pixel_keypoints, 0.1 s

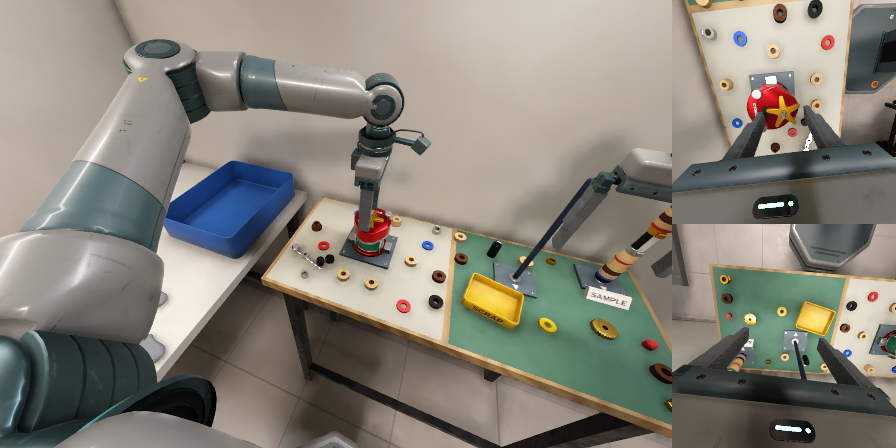R 456 48 428, 0 74 68, -90 -30 33, 128. L 78 -22 614, 0 74 67, -32 64 -70, 72. Base. Camera 1319, 0 -74 -68

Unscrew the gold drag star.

R833455500 L537418503517495525546473483 B500500500
